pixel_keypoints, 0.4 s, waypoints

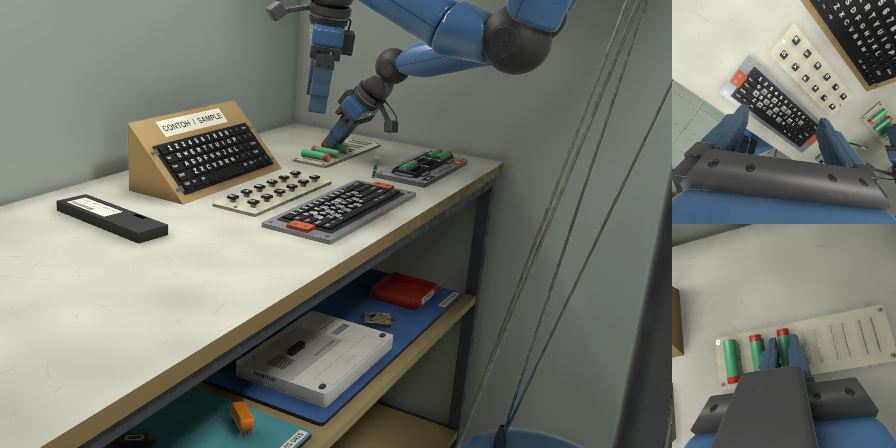R -4 -188 1805, -55 64 53, 51 -25 82, 17. L -33 -213 1345, -16 90 40, -6 -41 91, 94. Base. Camera 443, 7 -94 -32

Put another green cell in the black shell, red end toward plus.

R539296477509356491520355484 L491202500 B500500500
